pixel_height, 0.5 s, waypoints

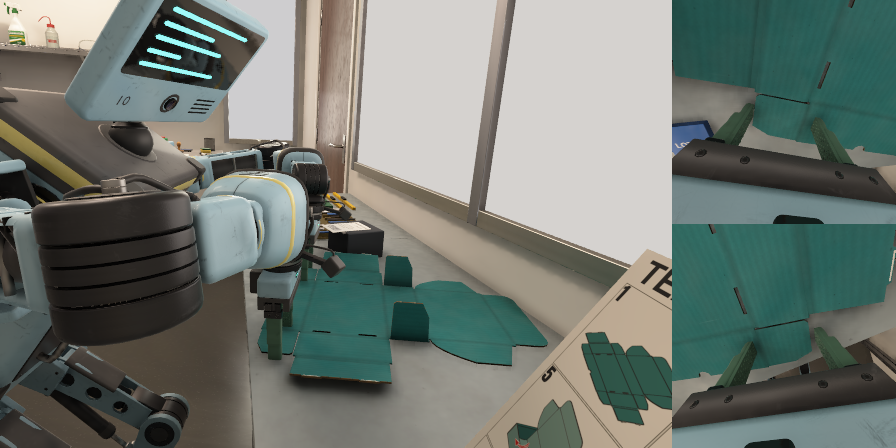R -72 337 575, 1 100 5, -6 5 -100, 82. L -53 336 865, 0 100 -7, -6 -7 -100, 81. Base. Camera 351, 1 25 97, 100 -5 0

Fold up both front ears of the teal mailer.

R282320032501500500498 L304262034499500500499 B500500500
